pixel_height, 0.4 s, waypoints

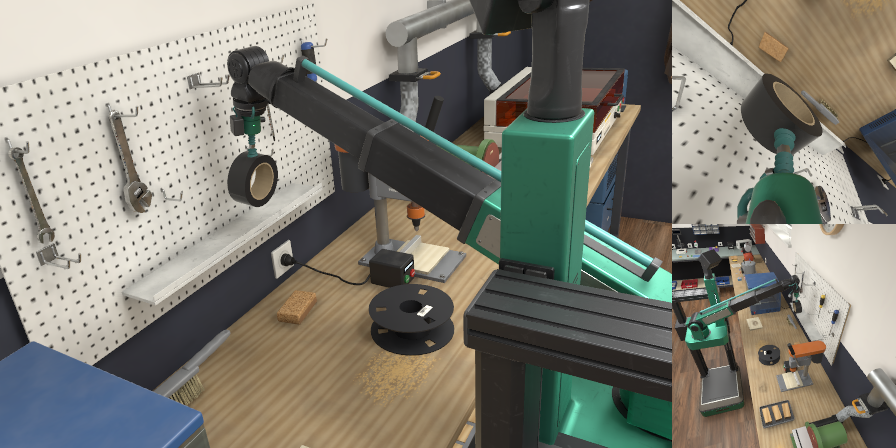R -222 413 1236, -13 99 7, 39 12 -91, 0. Camera 880, -4 43 90, 99 10 0

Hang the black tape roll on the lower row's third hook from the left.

R279135470495500492500
